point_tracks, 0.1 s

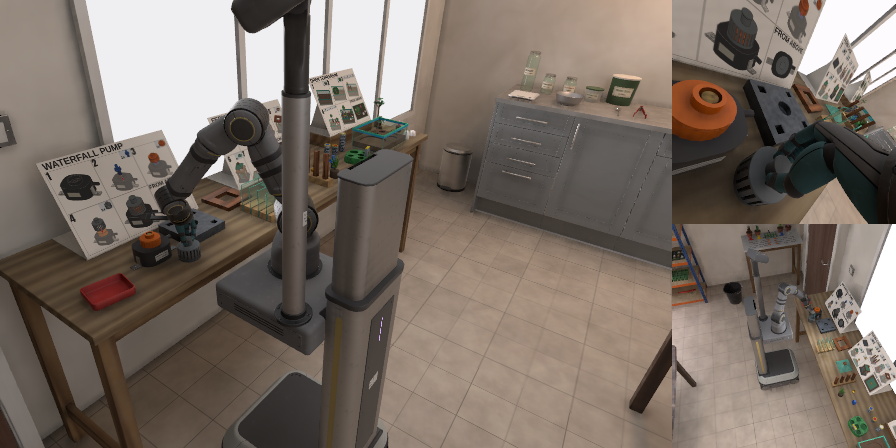R -445 48 1309, -6 87 49, 4 -49 87, 16, tips 13 24 104, 18 52 105, 3 53 105. Base. Camera 770, 6 -87 -49
0: (181.5, 203.3, 1.250)
1: (184.1, 242.3, 1.293)
2: (188.1, 235.9, 1.324)
3: (0.013, 0.024, 0.104)
4: (0.018, 0.052, 0.105)
5: (0.003, 0.053, 0.105)
base: (0.000, 0.000, 0.000)

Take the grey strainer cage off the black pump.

0: (181.5, 203.6, 1.249)
1: (184.9, 241.2, 1.299)
2: (187.3, 237.4, 1.318)
3: (0.014, 0.040, 0.099)
4: (0.017, 0.040, 0.101)
5: (0.004, 0.049, 0.104)
